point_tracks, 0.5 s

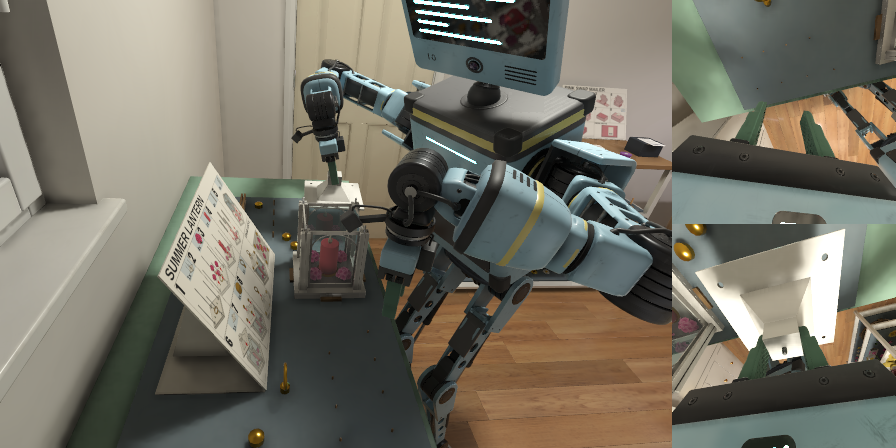R -5 -137 1172, 17 84 51, -6 -51 86, 40. L 92 119 640, -8 86 51, 35 -45 82, 47. Base. Camera 1514, 8 -86 -51
0: (326.0, 136.7, 1.110)
1: (333.9, 180.2, 1.146)
2: (332.8, 171.8, 1.197)
10: (406.1, 234.2, 0.578)
11: (397.7, 285.5, 0.667)
12: (387.8, 310.9, 0.612)
base: (0.000, 0.000, 0.000)

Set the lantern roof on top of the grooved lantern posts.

0: (328.6, 109.2, 1.007)
1: (337.4, 157.0, 1.049)
2: (335.8, 150.4, 1.090)
10: (406.1, 234.7, 0.578)
11: (397.7, 285.9, 0.667)
12: (387.8, 311.3, 0.612)
